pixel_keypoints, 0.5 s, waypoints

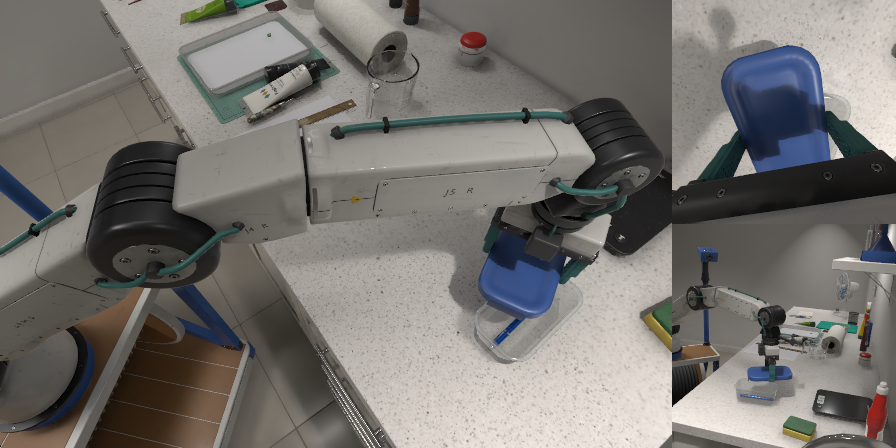R 276 50 582, 7 54 84, 86 39 -32, 97. Camera 626, -7 -55 -83

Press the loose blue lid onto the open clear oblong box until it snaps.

R736537441668566459731640442
